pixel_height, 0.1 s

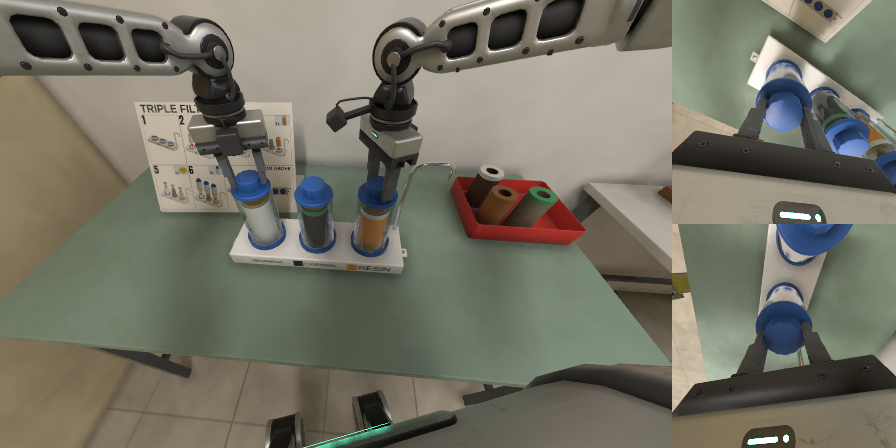R 84 273 346, 1 100 -1, -37 1 93, 46. L -176 272 367, 0 100 0, 97 0 24, 47. Base. Head -12 48. Camera 490, 0 74 67, 100 0 0

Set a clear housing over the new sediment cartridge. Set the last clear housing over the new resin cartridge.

R379186216500558500490 L247179217499559500490
